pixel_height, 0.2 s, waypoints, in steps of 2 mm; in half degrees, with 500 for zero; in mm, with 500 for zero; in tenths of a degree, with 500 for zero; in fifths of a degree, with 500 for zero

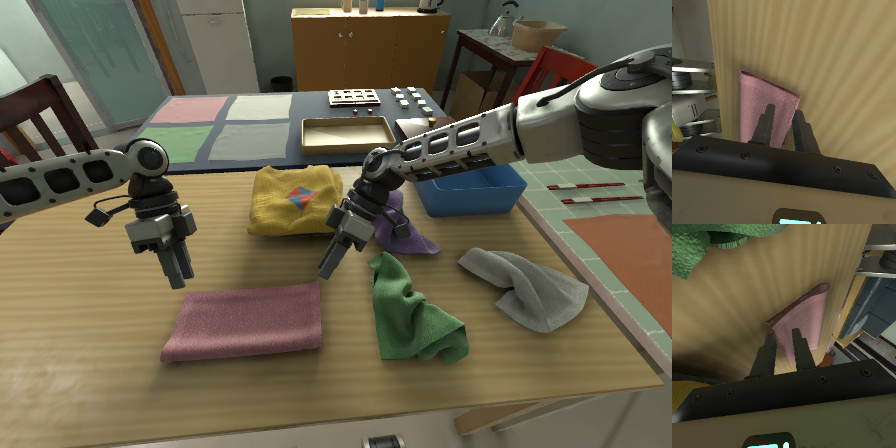R -20 417 292, -50 74 -45, 7 -48 -87, 23. L -278 415 271, 15 87 -47, -7 48 87, 26. Base. Head -6 46. Camera 1234, 0 72 70, 100 0 0

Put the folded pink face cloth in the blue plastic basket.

R325264412501498500500 L177273415501500500501 B500500500
